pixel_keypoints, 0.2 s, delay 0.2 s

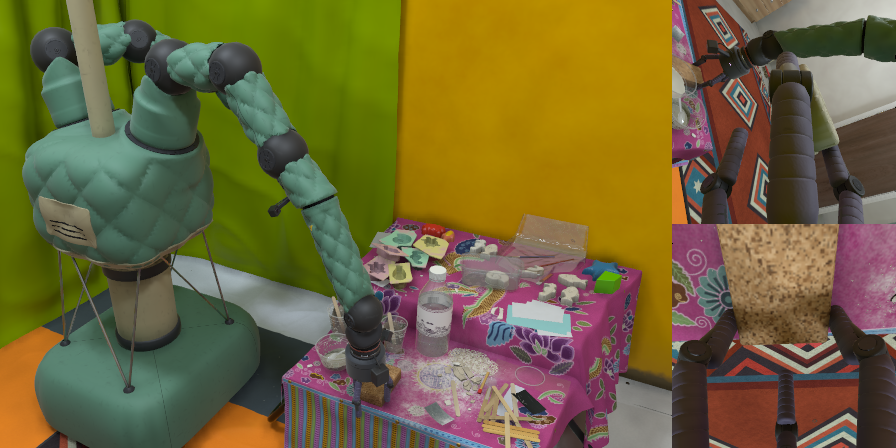R 68 380 1314, 6 85 53, 100 -7 -1, 72. L -50 -38 1506, 34 42 -84, 0 -90 -44, 74. Camera 948, -1 -89 -45

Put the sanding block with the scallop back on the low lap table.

R528679488511743489549739489 L465449500479461506480490494
